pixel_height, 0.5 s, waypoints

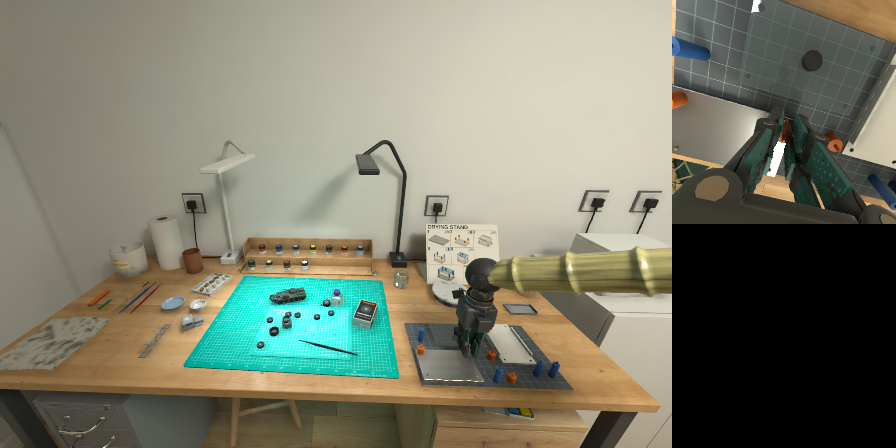R 369 595 549, 1 100 -1, 100 -1 -3, 13. Base. Camera 646, 0 38 93, 100 0 0

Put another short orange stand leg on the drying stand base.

R466347044500500500487 B500500500
